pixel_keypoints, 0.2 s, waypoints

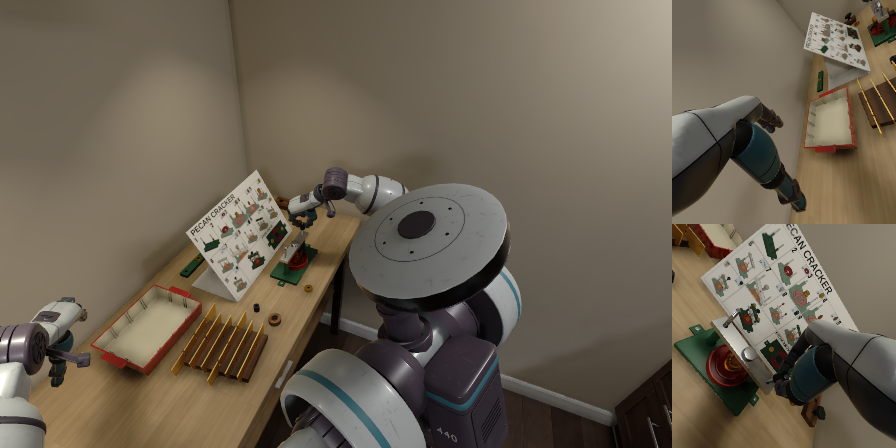R -126 -1 1360, -3 57 82, -99 -11 4, 3, tips 22 41 152, 24 75 154, 9 55 80. L -581 263 787, -34 67 66, 17 73 -66, 119, tips 21 14 152, 30 -130 154, 6 -130 154. Base. Camera 1011, 6 -78 -63

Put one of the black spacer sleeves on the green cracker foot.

R464474507468503507465503506t501511497i502489496m500500500 Lt500500500i500500500m500500500 B500500500
